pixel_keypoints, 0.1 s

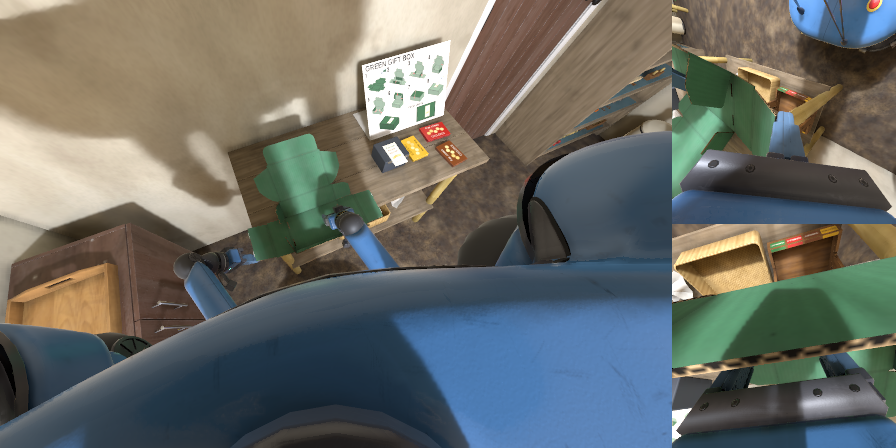R -3 -40 903, -23 -20 95, -93 35 -15, 83. L -299 128 824, 51 4 86, -75 51 42, 0. Base. Head -16 67. Camera 1635, 0 -39 -92

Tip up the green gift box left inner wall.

R506493509511478509485493508 L389545451418545460423538454 B500500500
